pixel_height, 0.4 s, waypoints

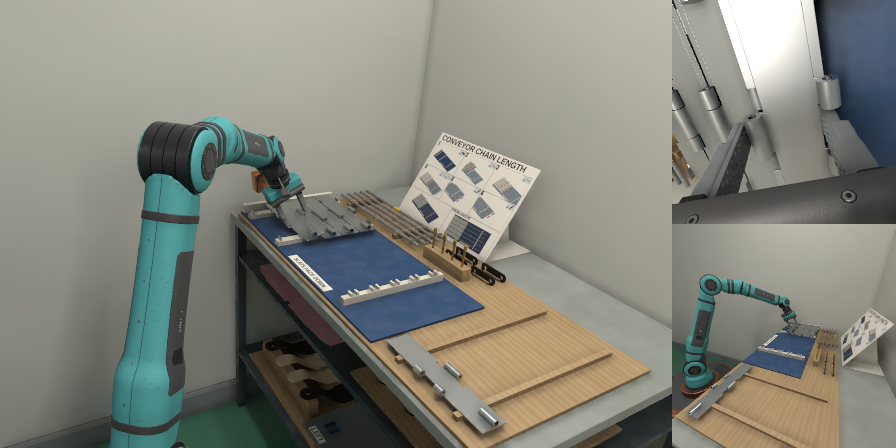R -78 650 1517, 37 90 22, -78 43 -45, 59. Camera 705, 3 40 91, 100 -7 0

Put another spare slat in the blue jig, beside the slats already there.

R294216049491500515490
